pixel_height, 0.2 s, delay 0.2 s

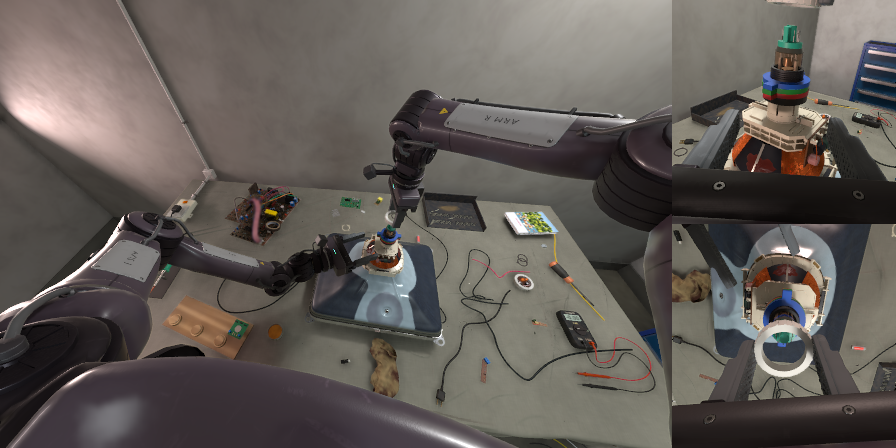R 161 460 411, 0 100 0, -2 0 100, 48. L 95 567 385, 93 3 37, 37 0 -93, 75. Base. Head 15 50. Camera 914, 0 77 64, 100 0 0

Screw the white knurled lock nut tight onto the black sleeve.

R394216451500500500496 L367244348500500500493 B500500500
